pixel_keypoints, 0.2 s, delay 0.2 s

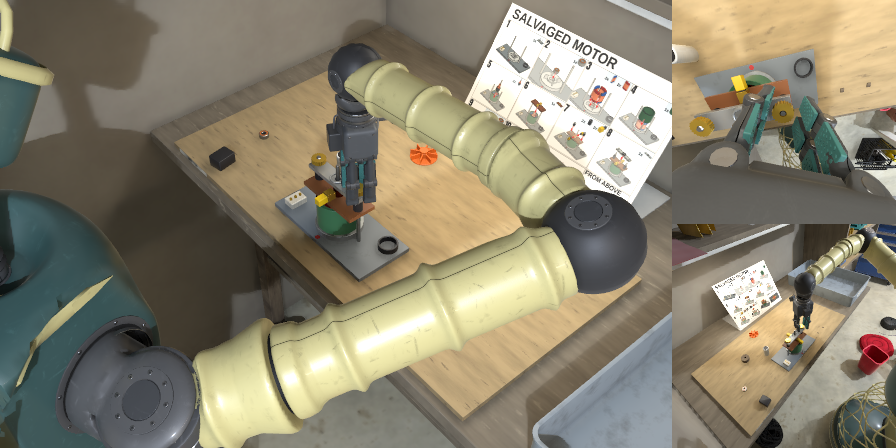R 39 -66 1363, 3 72 70, 16 69 -71, 36. Base. Camera 1068, -3 -71 -70

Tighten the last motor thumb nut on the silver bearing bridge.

R520358500507433493535448506 B500500500
